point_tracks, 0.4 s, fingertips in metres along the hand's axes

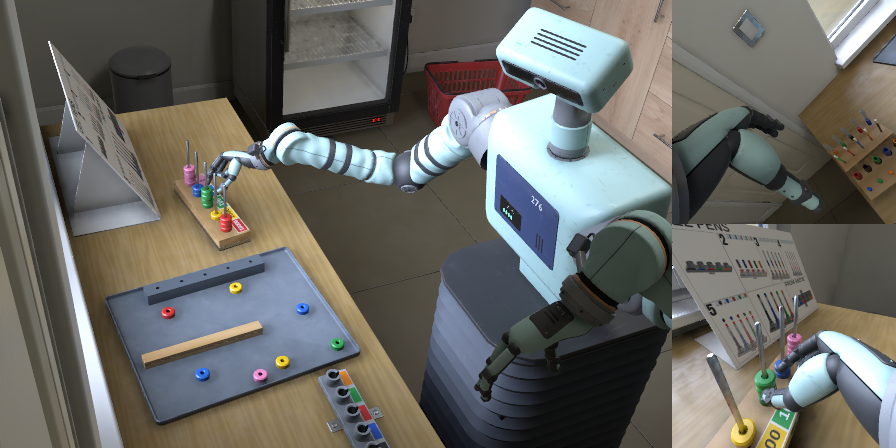R -272 -87 1795, -60 80 8, -61 -52 60, 17, tips 13 19 105, 13 59 106, 6 38 55. L 216 179 945, -6 79 62, 92 -20 34, 81, tips 13 10 103, 18 -89 104, 3 -90 105. Base. Camera 1137, 6 -78 -62
0: (245.0, 140.8, 1.786)
1: (217.6, 188.1, 1.784)
2: (208.9, 179.9, 1.806)
3 thumb: (0.013, 0.019, 0.105)
4 index: (0.013, 0.059, 0.106)
5 middle: (0.006, 0.038, 0.055)
10: (540.3, 301.3, 0.871)
11: (553.6, 364.1, 0.962)
12: (481.7, 386.6, 0.928)
13 thumb: (0.013, 0.010, 0.103)
14 index: (0.018, -0.089, 0.104)
15 middle: (0.003, -0.090, 0.105)
base: (0.000, 0.000, 0.000)

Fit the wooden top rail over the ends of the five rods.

0: (253.0, 137.6, 1.789)
1: (226.1, 185.2, 1.786)
2: (216.4, 176.2, 1.811)
3 thumb: (0.014, 0.016, 0.105)
4 index: (0.013, 0.063, 0.106)
5 middle: (0.006, 0.037, 0.062)
10: (540.7, 300.8, 0.871)
11: (554.0, 363.7, 0.962)
12: (482.1, 386.2, 0.928)
